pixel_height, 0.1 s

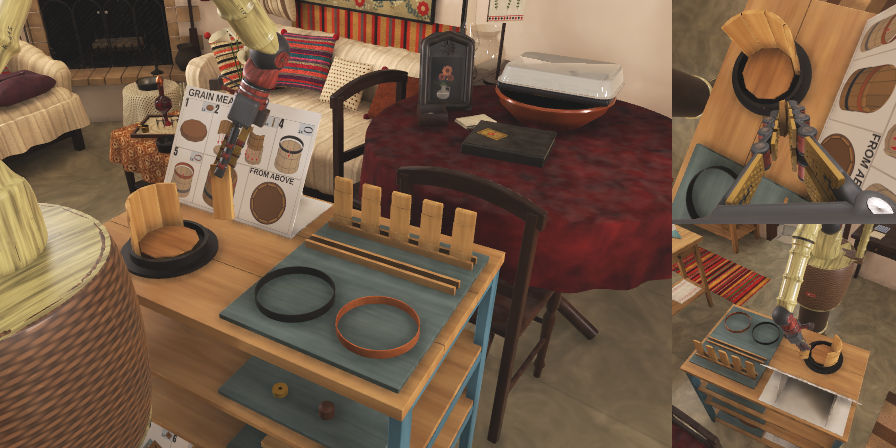R -258 579 1210, -43 90 -9, 11 15 98, 9. Base. Camera 766, -1 51 86, 100 1 0

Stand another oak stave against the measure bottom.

R209167182499521501491 B500500500
